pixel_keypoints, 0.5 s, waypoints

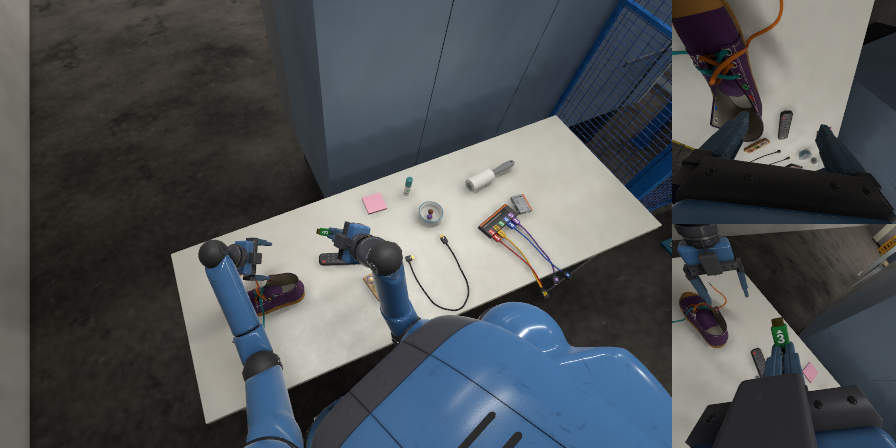R -5 26 1009, -50 -22 84, 20 -97 -13, 6. L -219 114 1174, 43 16 89, 4 -99 16, 94. Base. Camera 1250, -4 -49 -87

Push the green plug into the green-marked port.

R522532498496519497497509498 L404549498430527498428582499 B469462425
